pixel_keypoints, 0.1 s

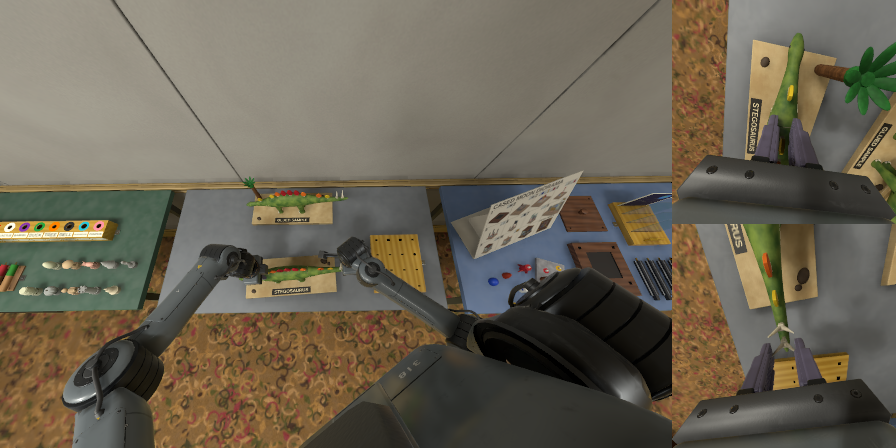R 43 157 842, -1 37 93, -8 -93 37, 31. L -283 192 861, 1 35 94, -8 -93 35, 18. Base. Camera 997, 0 -36 -93

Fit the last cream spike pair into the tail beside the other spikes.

R514553510512571511511555506 L418571519428573514428584518
